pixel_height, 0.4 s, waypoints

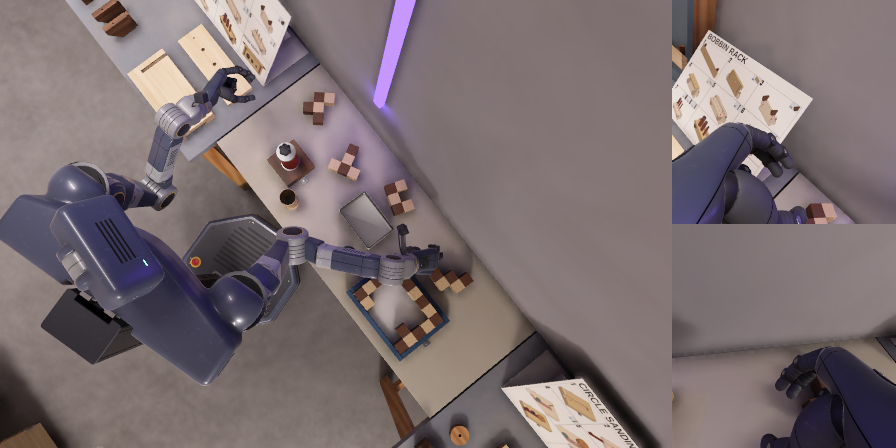R 256 1361 50, -1 97 25, 100 2 -4, 46, tips 15 17 124, 24 77 125, 6 77 125, -10 40 66, -21 39 59. L -237 1195 488, 82 57 8, 10 0 -100, 39, tips 15 -20 124, 24 -74 126, 6 -73 125, -10 -40 66, -21 -39 59. Base. Camera 1457, 0 100 9, 100 0 0

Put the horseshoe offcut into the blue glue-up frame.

R418236095494445498499t500500500r500500500l501500500 L249087262500500500501t500500500i500500500m500501500r500500500l500500499 B500500500
